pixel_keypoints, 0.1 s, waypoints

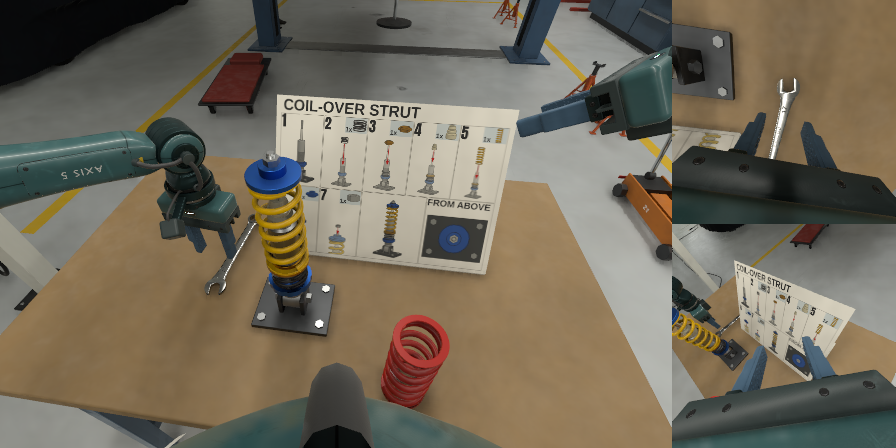R 248 -127 394, -49 3 87, 77 -45 45, 50. L -217 42 590, 0 71 70, -97 -17 17, 50. Base. Head 0 45. Camera 520, 0 -71 -71

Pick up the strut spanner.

R843280502689355500717329501 L361459512 E503500
